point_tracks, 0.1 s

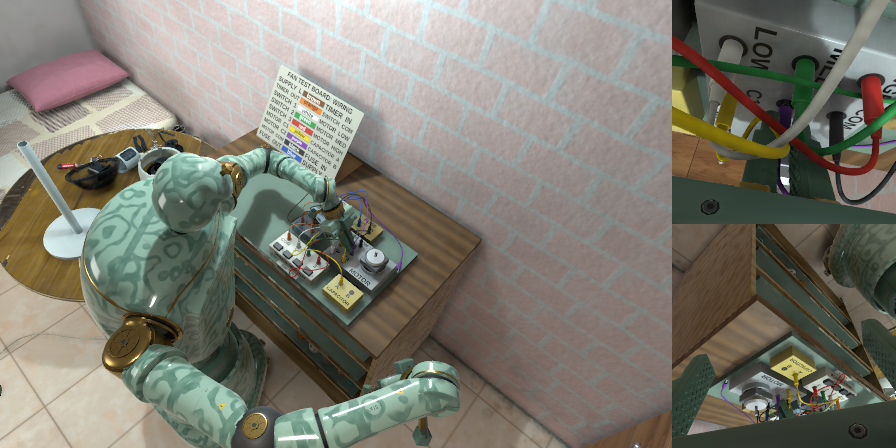R 122 332 889, -20 29 94, -94 20 -26, 110. L 46 71 1330, 39 82 42, 64 -57 51, 9. Base. Camera 1948, 7 -63 -77
0: (414.1, 384.4, 0.776)
1: (420.5, 371.5, 0.906)
2: (364.4, 390.0, 0.872)
10: (334.4, 214.0, 1.279)
11: (352.3, 242.7, 1.337)
12: (346.6, 248.3, 1.322)
base: (0.000, 0.000, 0.000)

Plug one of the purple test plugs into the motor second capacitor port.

0: (414.7, 384.3, 0.777)
1: (421.0, 371.5, 0.906)
2: (364.9, 390.0, 0.872)
10: (334.6, 216.7, 1.288)
11: (350.9, 246.1, 1.344)
12: (347.0, 249.9, 1.334)
